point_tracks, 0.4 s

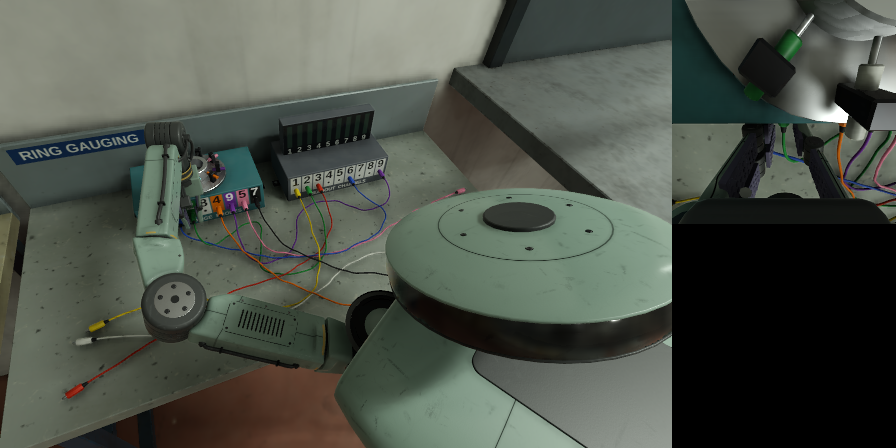R -369 -17 942, -8 65 76, 92 -24 30, 20. Base. Camera 792, 8 -64 -76
0: (180.4, 182.1, 0.851)
1: (183.4, 218.1, 0.936)
2: (199.7, 214.4, 0.948)
base: (0.000, 0.000, 0.000)

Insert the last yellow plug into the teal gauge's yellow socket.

0: (178.6, 179.0, 0.836)
1: (181.3, 216.0, 0.921)
2: (198.9, 211.9, 0.934)
